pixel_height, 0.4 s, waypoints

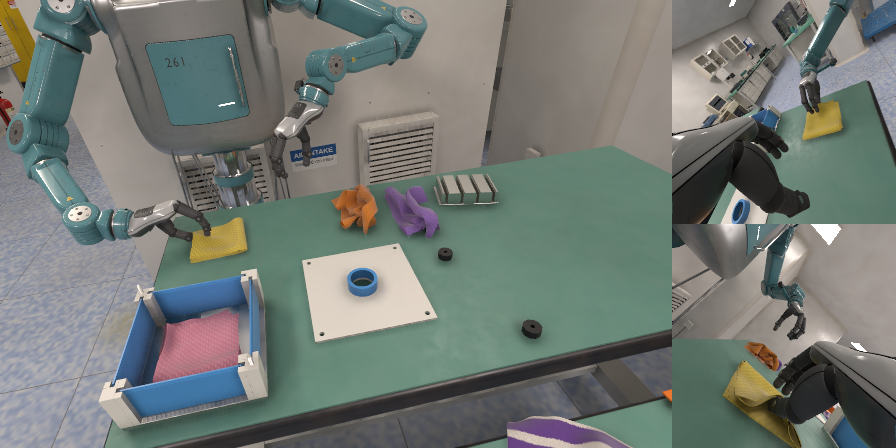R -341 471 669, 66 74 10, 73 -67 11, 15, tips 15 32 124, 22 61 126, 4 62 126. L -123 362 748, -5 100 -7, 63 9 77, 62, tips 15 -8 124, 21 -86 125, 4 -85 125. Base. Camera 503, -5 57 82, 100 8 0

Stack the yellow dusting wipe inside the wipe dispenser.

R159226065500500500511t500494500i499506499m500506498 L293165142500500500499t500500500i500500500m500500500
